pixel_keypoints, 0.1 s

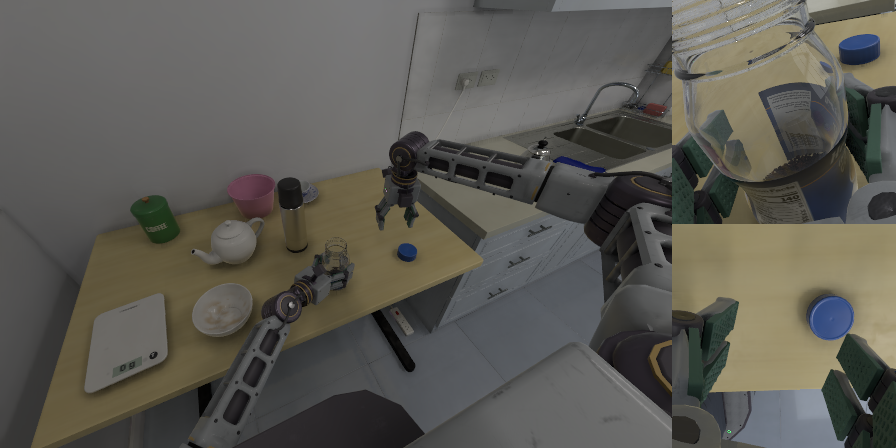R 174 -11 803, 0 70 72, 99 -9 8, 75. L 4 123 806, 57 -34 75, 81 39 -44, 76. Camera 1530, 0 -75 -66

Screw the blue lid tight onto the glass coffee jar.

R578459542552507537586499545 L475590499511569505490551495
